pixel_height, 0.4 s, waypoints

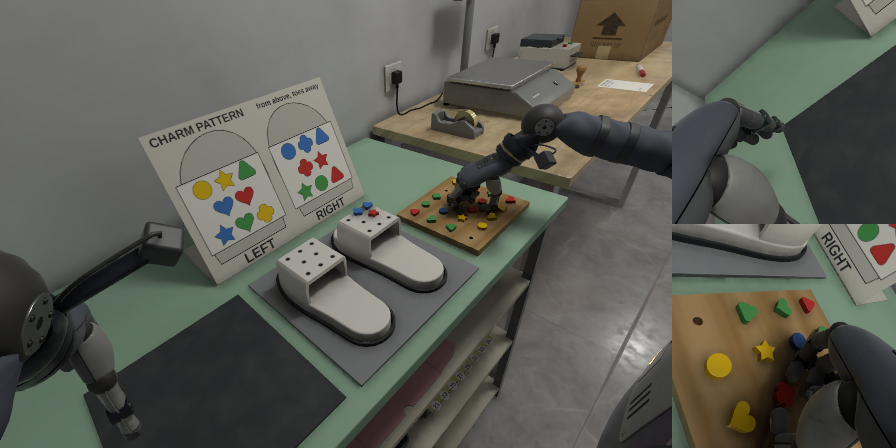R 255 479 675, -3 100 0, -99 -3 13, 15, tips 17 26 106, 17 68 107, 6 44 74, -10 40 66, -22 39 59. L -257 316 204, 0 100 0, 68 0 -73, 96, tips 15 12 123, 21 -103 125, 4 -106 126, -13 -107 121, -28 -104 102. Camera 491, -6 58 81, 100 10 0

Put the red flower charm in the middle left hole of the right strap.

R471212011500500500492t501504500i501492500m500500500r500500500l500500500 L109382175t500499500i500499500m500500500r500500500l500500500
